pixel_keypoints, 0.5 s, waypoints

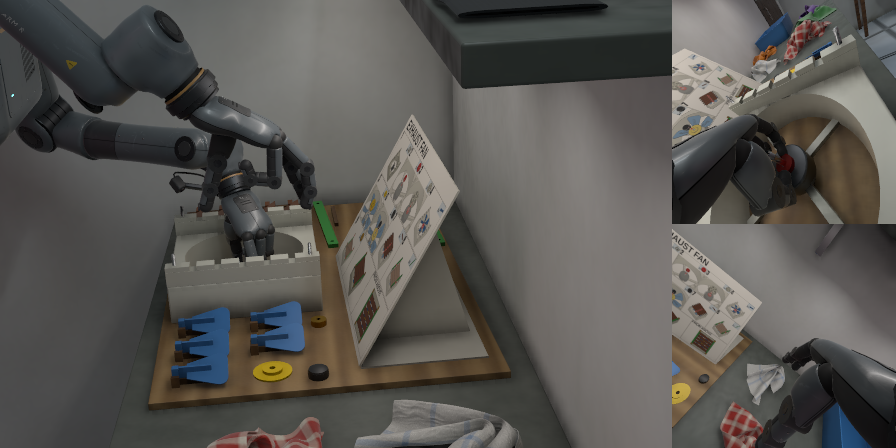R -96 -31 1205, 5 93 36, 100 -8 5, 96, tips 17 -13 122, 29 106 123, 6 107 125, -13 40 67. L -153 82 1764, 5 93 36, -56 -27 78, 10, tips 17 -28 107, 25 -63 109, 6 -45 64, -13 -42 57. Base. Camera 741, -5 -93 -36

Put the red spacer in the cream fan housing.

R411314500t500500500r500500500 L406474500407564501418573499t500503501i500498500m500500500r500500500 B500500500
